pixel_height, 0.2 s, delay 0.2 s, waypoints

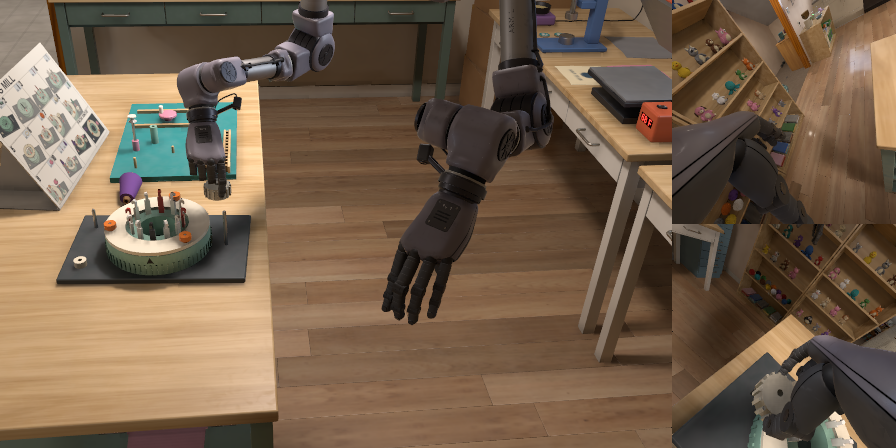R -238 800 1361, -1 100 0, 25 0 -97, 34, tips 16 11 125, 23 76 125, 5 44 63, -12 43 56, -28 40 51. L 131 620 794, 0 100 0, 62 0 78, 96, tips 15 12 123, 26 -105 124, 5 -106 125, -16 -106 122, -40 -102 103. Base. Camera 947, 2 55 84, 100 -3 0

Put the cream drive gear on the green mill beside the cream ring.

R221198135500478499485t503519498i499482496m500500500r500499500l500499501 L417285327500500500500t500500500 B500500500
